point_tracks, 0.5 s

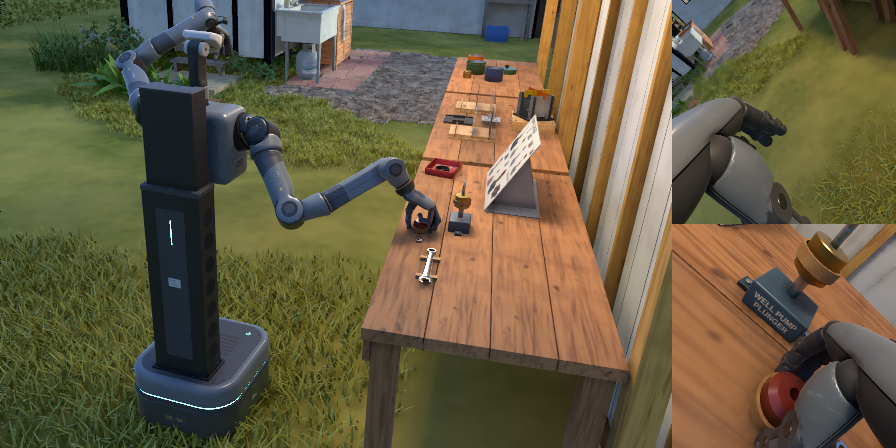R 277 7 2105, -3 92 40, 99 8 -12, 53, tips 17 9 124, 26 79 125, 6 78 125, -13 40 66. L -463 -686 2637, -4 91 40, -31 37 -88, 96, tips 17 13 122, 29 -106 123, 6 -107 125, -18 -107 121. Base. Camera 1719, 4 -91 -41
0: (423.2, 190.6, 2.058)
1: (409.0, 224.2, 2.110)
2: (431.5, 226.1, 2.101)
3: (0.017, 0.009, 0.124)
4: (0.026, 0.079, 0.125)
5: (0.006, 0.078, 0.125)
6: (-0.013, 0.040, 0.066)
10: (220.3, 24.3, 2.588)
11: (214.7, 56.9, 2.586)
12: (227.8, 52.8, 2.688)
13: (0.017, 0.013, 0.122)
14: (0.029, -0.106, 0.123)
15: (0.006, -0.107, 0.125)
16: (-0.018, -0.107, 0.121)
base: (0.000, 0.000, 0.000)

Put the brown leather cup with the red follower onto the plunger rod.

0: (423.5, 189.1, 2.056)
1: (412.0, 223.0, 2.107)
2: (429.0, 224.4, 2.101)
3: (0.018, 0.032, 0.122)
4: (0.025, 0.069, 0.124)
5: (0.006, 0.068, 0.123)
6: (-0.013, 0.040, 0.061)
10: (220.4, 24.3, 2.588)
11: (214.7, 56.9, 2.586)
12: (227.8, 52.8, 2.688)
